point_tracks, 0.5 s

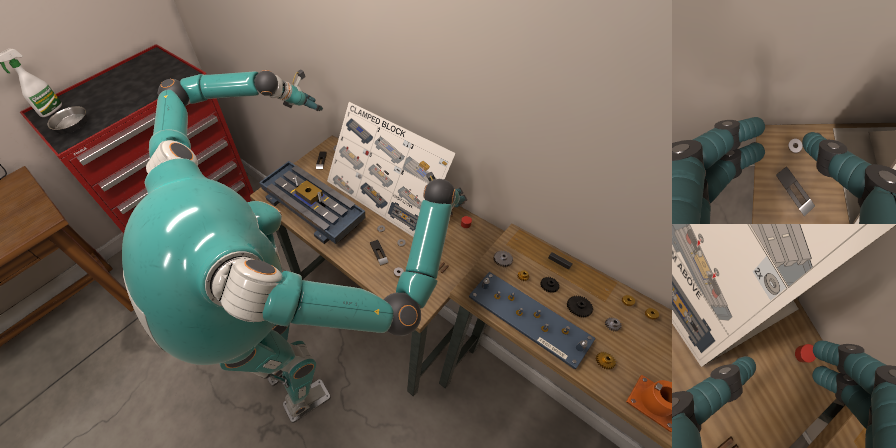R 319 -52 1182, 31 8 95, 85 -47 -24, 46, tips 0 -32 145, 12 31 146, -12 31 146. L -75 -422 1431, 60 5 80, 66 54 -53, 30, tips 0 24 145, 12 -23 146, -12 -23 146. Base. Camera 1066, -11 -62 -78
0: (441.3, 199.5, 1.068)
1: (433.7, 210.5, 1.190)
2: (454.1, 199.8, 1.174)
3: (0.000, -0.032, 0.145)
4: (0.012, 0.031, 0.146)
5: (-0.012, 0.031, 0.146)
10: (290.8, 93.5, 1.335)
11: (318.4, 106.8, 1.418)
12: (309.6, 101.4, 1.445)
13: (0.000, 0.024, 0.145)
14: (0.012, -0.023, 0.146)
15: (-0.012, -0.023, 0.146)
base: (0.000, 0.000, 0.000)

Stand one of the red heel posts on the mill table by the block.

0: (458.0, 203.8, 1.094)
1: (448.4, 208.2, 1.218)
2: (471.3, 205.4, 1.196)
3: (0.000, -0.032, 0.146)
10: (290.7, 93.4, 1.335)
11: (318.3, 106.7, 1.418)
12: (309.5, 101.2, 1.445)
